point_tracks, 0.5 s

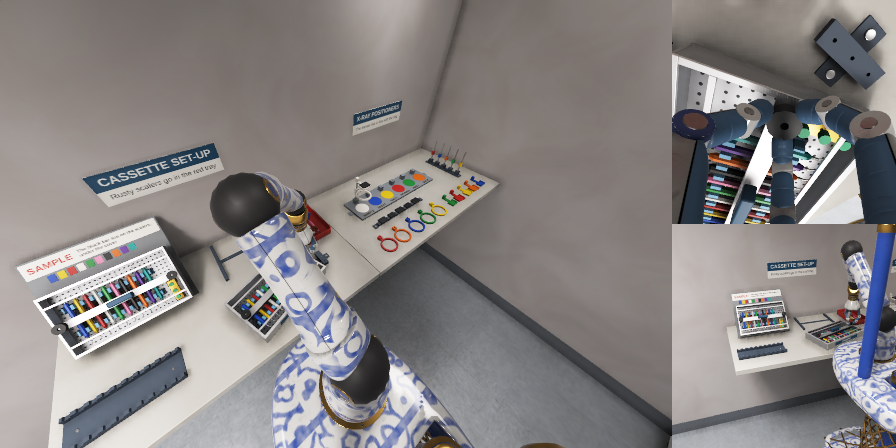R -124 111 837, 0 70 71, 74 48 -47, 22, tips 0 -18 146, 15 10 146, -19 9 147. Base. Camera 733, 0 -71 -71
0: (298.0, 231.2, 0.751)
1: (298.1, 249.8, 0.847)
2: (305.6, 255.9, 0.827)
3: (0.000, -0.018, 0.146)
4: (0.015, 0.010, 0.146)
5: (-0.019, 0.009, 0.147)
base: (0.000, 0.000, 0.000)

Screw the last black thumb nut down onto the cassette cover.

0: (298.0, 231.3, 0.750)
1: (295.2, 252.6, 0.837)
2: (308.6, 253.2, 0.835)
3: (0.000, -0.024, 0.146)
4: (0.020, 0.012, 0.146)
5: (-0.023, 0.011, 0.146)
